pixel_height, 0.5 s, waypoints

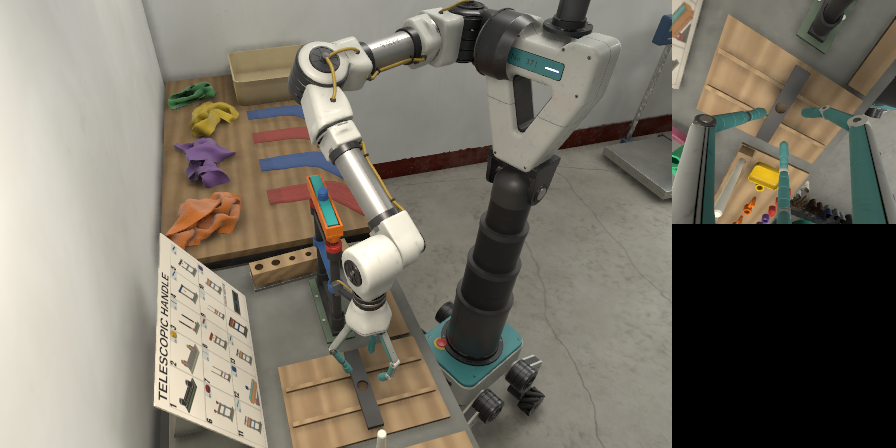R 50 846 544, 1 100 0, 97 -1 25, 62, tips 0 -37 200, 32 18 199, -32 18 199. Base. Camera 951, -1 65 76, 100 2 0

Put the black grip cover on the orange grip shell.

R366383028501499501499t500500500i500500500m500500500 B500500500
